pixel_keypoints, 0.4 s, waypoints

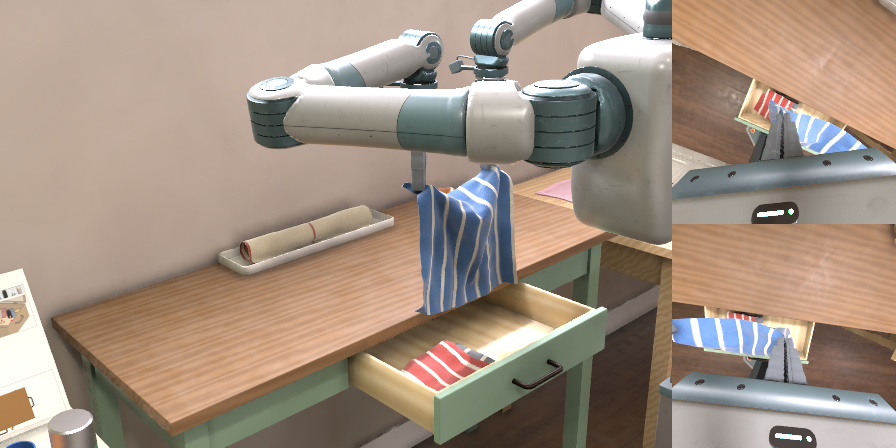R 321 -131 1687, 3 93 36, 78 -25 58, 3. L 163 -80 1568, 3 93 36, 27 -35 90, 2. Base. Camera 1622, -4 -94 -34

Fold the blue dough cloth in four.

R633346530627428528636424530 L563372532565455529564460533
